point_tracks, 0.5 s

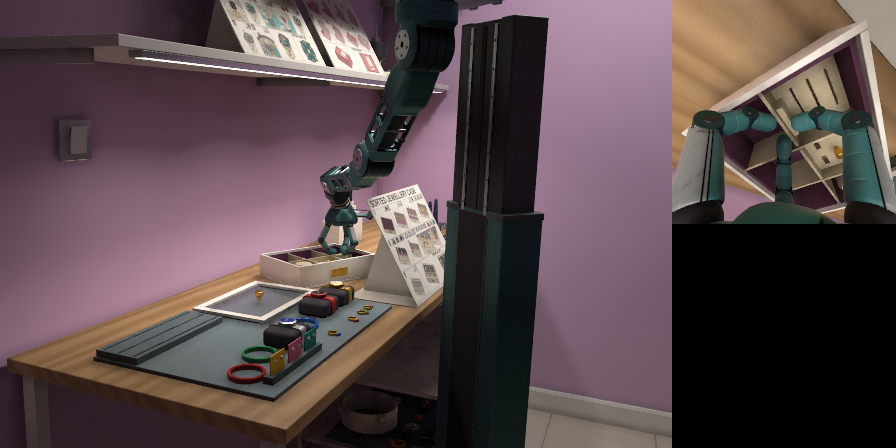R 14 92 1982, -2 99 16, -34 14 -93, 21, tips 0 -19 136, 16 9 137, -17 10 137. Base. Camera 489, 2 -98 -17
0: (340.4, 214.4, 1.963)
1: (341.8, 252.2, 2.001)
2: (337.4, 254.7, 1.963)
3: (0.000, -0.019, 0.136)
4: (0.016, 0.009, 0.137)
5: (-0.017, 0.010, 0.137)
base: (0.000, 0.000, 0.000)

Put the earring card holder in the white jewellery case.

0: (339.6, 201.2, 1.954)
1: (342.5, 238.7, 2.006)
2: (335.2, 242.7, 1.939)
3: (0.000, -0.037, 0.140)
4: (0.030, 0.017, 0.141)
5: (-0.031, 0.017, 0.140)
